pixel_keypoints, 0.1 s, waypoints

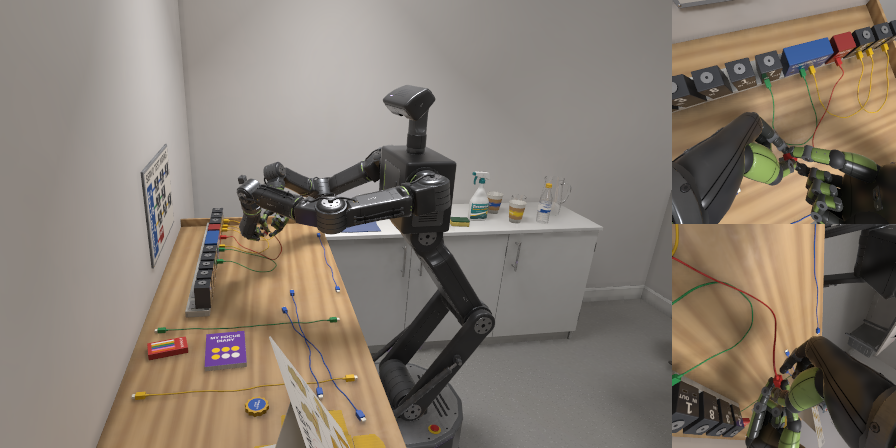R -241 22 1684, -44 72 -54, 73 63 26, 13, tips 14 27 125, 15 66 126, 6 43 74, -10 40 66, -21 39 59. L -253 31 1668, 51 39 76, 76 -62 -19, 2, tips 17 -33 124, 16 -55 126, 6 -45 63, -10 -43 56, -22 -42 51. Base. Camera 781, 3 -94 -35

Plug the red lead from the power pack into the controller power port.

R448472500429504501434511499t501507500i500495500m500500500r500499499l500501499 L404491500428511501426514500t501487496i502513495m500500500r500500500l500500500 B499500500
